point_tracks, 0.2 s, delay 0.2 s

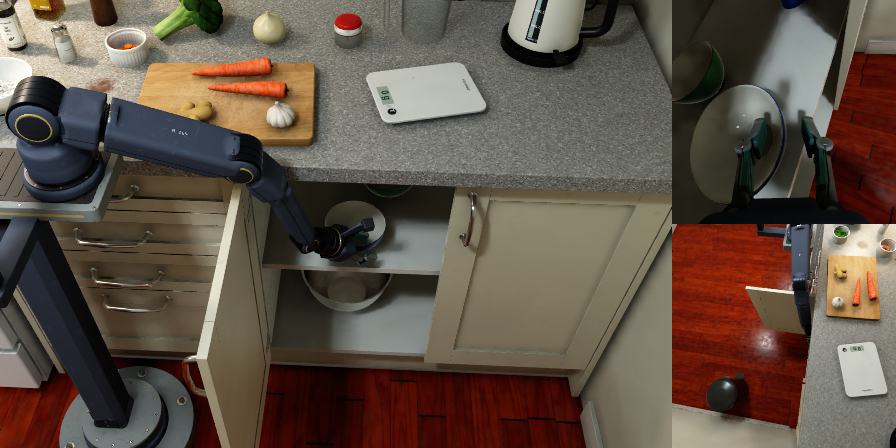R 70 54 1597, 59 11 80, 32 88 -36, 45. Camera 1278, 0 -67 -74
0: (334.6, 241.8, 1.501)
1: (360.2, 233.9, 1.609)
2: (369.6, 258.7, 1.586)

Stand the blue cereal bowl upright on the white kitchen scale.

0: (334.5, 241.7, 1.501)
1: (363.0, 241.4, 1.602)
2: (366.7, 251.0, 1.593)
